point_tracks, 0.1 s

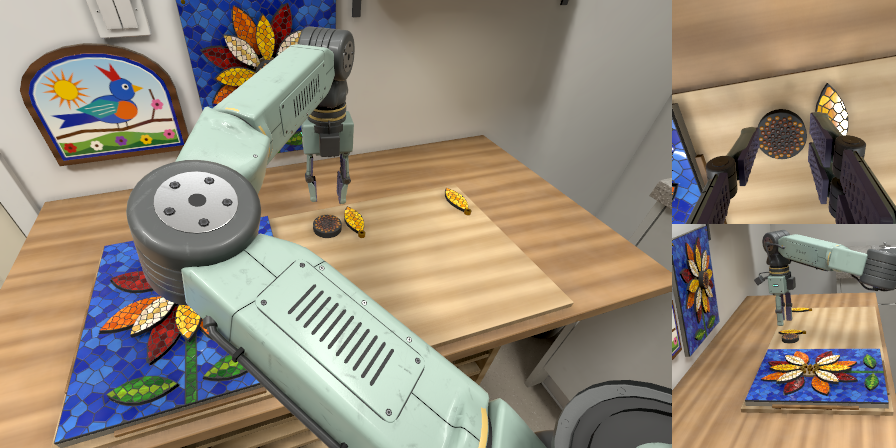R -17 -64 687, -1 76 65, 99 -8 11, 41. Base. Camera 485, 1 -76 -65
0: (326.0, 131.8, 0.609)
1: (310.6, 190.8, 0.684)
2: (342.0, 188.7, 0.690)
base: (0.000, 0.000, 0.000)

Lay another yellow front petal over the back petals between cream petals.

0: (345.8, 132.6, 0.634)
1: (329.2, 190.5, 0.706)
2: (358.7, 186.3, 0.718)
